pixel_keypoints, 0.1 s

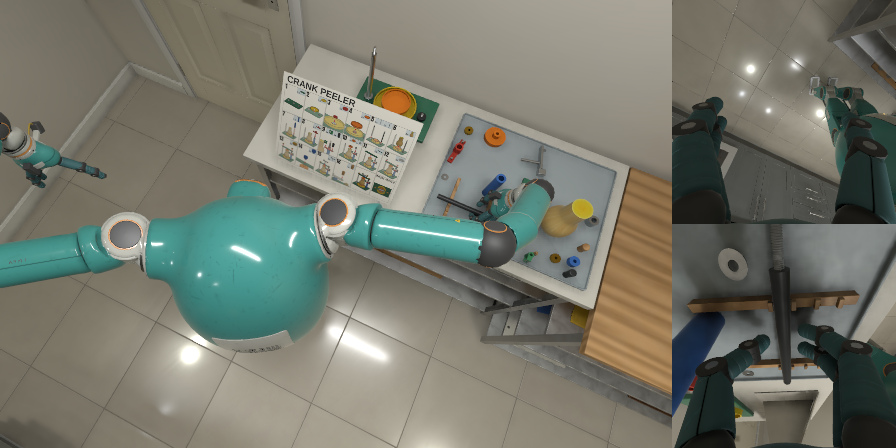R 448 -43 1159, -29 15 95, -43 86 -27, 30, tips 0 -24 146, 12 23 147, -12 23 147. L -673 -118 932, 0 30 95, 100 -9 3, 126, tips 0 75 145, 12 -74 147, -12 -74 147. Base. Camera 1131, 0 -30 -95

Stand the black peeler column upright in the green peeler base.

R665468509640471507636488510t500500500i500501500m500501500 L198395500 B500500500
